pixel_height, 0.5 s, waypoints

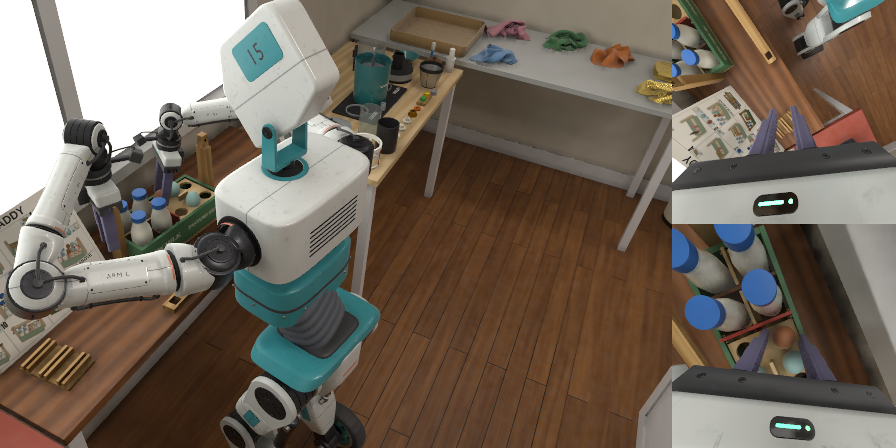R -449 1081 1391, -20 97 -10, -46 0 89, 56. L -428 861 943, 0 100 0, 61 0 -79, 26. Base. Camera 1184, 4 64 77, 100 -6 0

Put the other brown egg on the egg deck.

R165167186500508499500 L109239323 B500500500
